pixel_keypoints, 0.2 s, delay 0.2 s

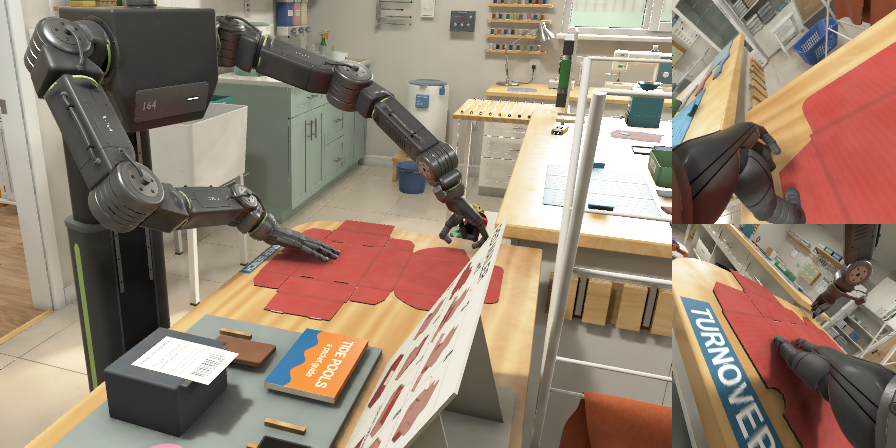R -87 97 1372, 16 91 38, 98 -20 6, 39, tips 58 77 69, 29 123 78, 5 133 80, -20 124 78, -42 104 69. L 279 51 1386, -19 92 35, -98 -20 -2, 29, tips 13 -10 91, 13 -68 92, 5 -37 62, -8 -34 55, -18 -33 50. Base. Camera 535, 2 -94 -34

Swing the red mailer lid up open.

R451496504445574502474567502t497493510i500499500m501496504r501499501l501500501 L637464502613535502631541502t500500500i500500500m500500500l500500500 B500500500
